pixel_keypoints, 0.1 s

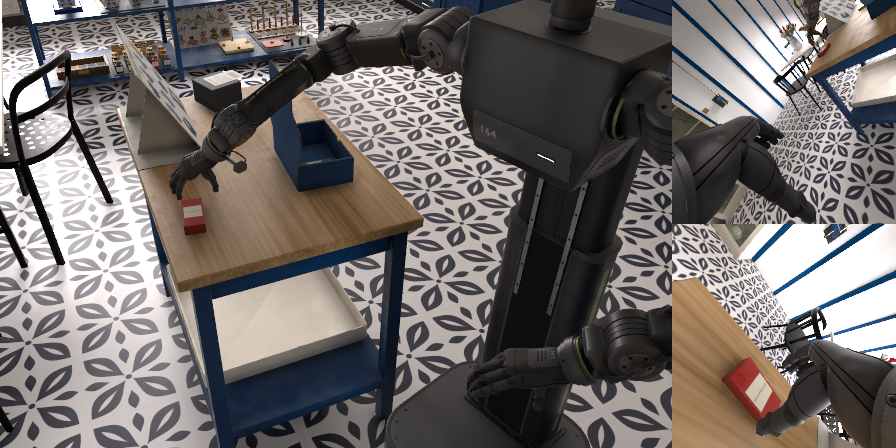R -318 -74 1424, -10 60 79, -95 19 -26, 70, tips 12 -2 105, 17 80 106, 4 81 105, -10 81 102, -23 81 89. L 248 247 910, -23 76 60, 94 34 -7, 81, tips 13 10 103, 18 -89 104, 3 -89 105, -11 -90 102, -24 -88 86. Base. Camera 1651, 0 -81 -59

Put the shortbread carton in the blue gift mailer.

R349404516376449516334457519t500500500i500500500m500500500r500500500l500501500 L702670500t500500500i500500500m500500500r500500500l500500500 B500500500
